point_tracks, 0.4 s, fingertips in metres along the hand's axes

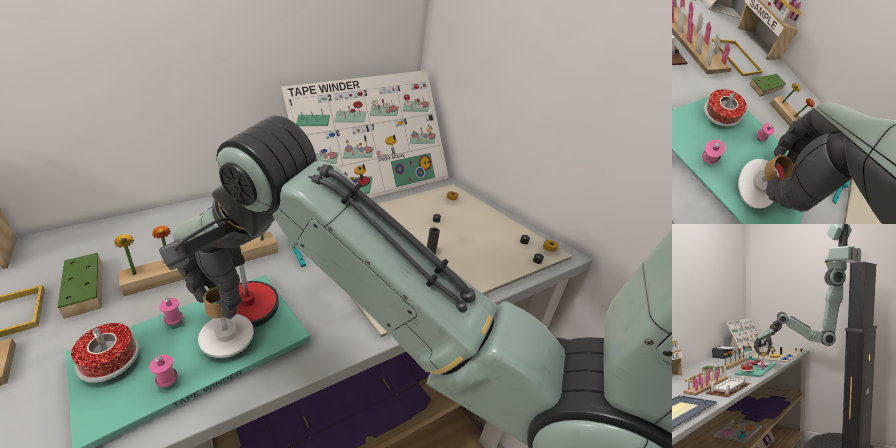R -163 100 535, 0 84 54, -71 -38 59, 32, tips 20 30 149, 31 81 150, 8 81 150, -13 49 73. Base. Camera 483, 0 -84 -54
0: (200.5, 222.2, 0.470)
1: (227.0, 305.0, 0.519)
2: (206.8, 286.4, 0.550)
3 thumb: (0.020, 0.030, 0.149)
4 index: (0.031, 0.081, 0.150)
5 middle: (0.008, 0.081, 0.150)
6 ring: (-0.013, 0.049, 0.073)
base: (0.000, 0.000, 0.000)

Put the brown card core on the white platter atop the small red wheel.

0: (206.1, 246.7, 0.491)
1: (228.1, 321.3, 0.545)
2: (214.1, 307.7, 0.567)
3 thumb: (0.020, 0.033, 0.148)
4 index: (0.031, 0.078, 0.150)
5 middle: (0.008, 0.079, 0.150)
